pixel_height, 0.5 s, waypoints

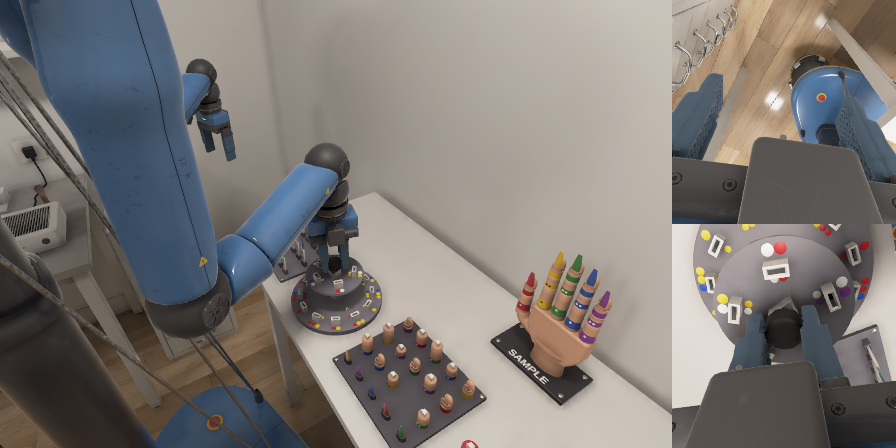R -31 527 605, 0 100 0, -97 0 -23, 29. L -370 477 1068, 0 100 0, 76 0 -65, 94. Base. Camera 634, -3 58 81, 100 5 0

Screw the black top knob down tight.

R333261107500560500471 L219151157500500500501 B500500500
